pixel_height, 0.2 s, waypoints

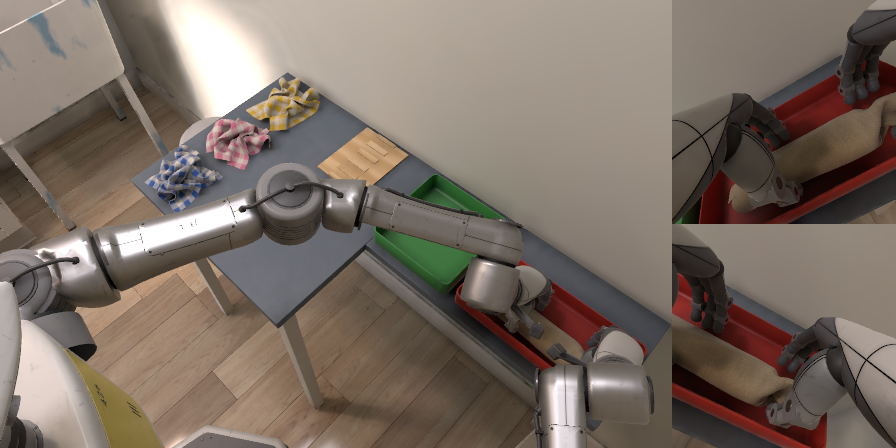R 380 928 317, -9 99 13, 72 -3 69, 52, tips 13 17 134, 25 85 135, 6 85 135, -12 86 131. L 294 933 407, 10 99 -12, -72 -1 -69, 57, tips 13 -14 134, 25 -88 135, 6 -88 135, -11 -88 132. Base. Camera 968, -6 83 56, 100 7 0

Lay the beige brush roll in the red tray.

R587357049498499503501t500500500i500501500m500500500r500500500 L526312044498501502501t500500500i500500500m500499500r500500500 B500500500
